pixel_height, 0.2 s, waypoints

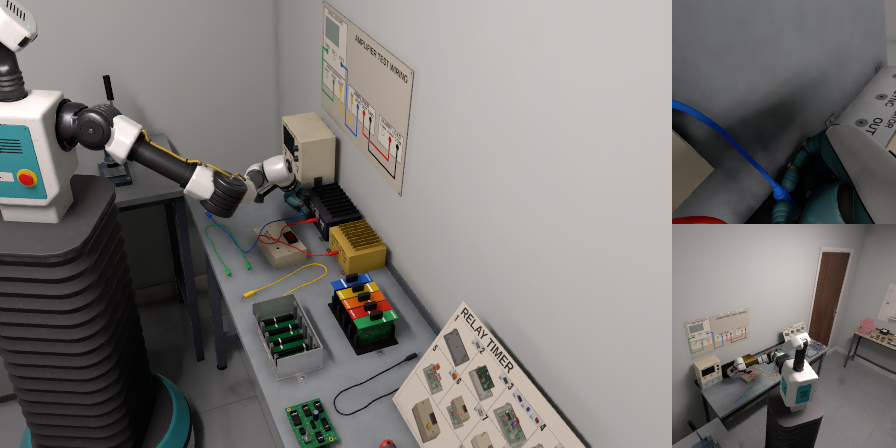R -60 1177 1695, 65 75 -12, -34 44 83, 2, tips 17 35 106, 19 58 108, 6 45 63, -10 43 56, -22 42 51. Base. Camera 1207, 2 58 81, 100 -3 0

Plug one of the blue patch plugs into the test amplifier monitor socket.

R303215028500500500505t500496501i500504500m500500501r500500500l501500501 B500500500
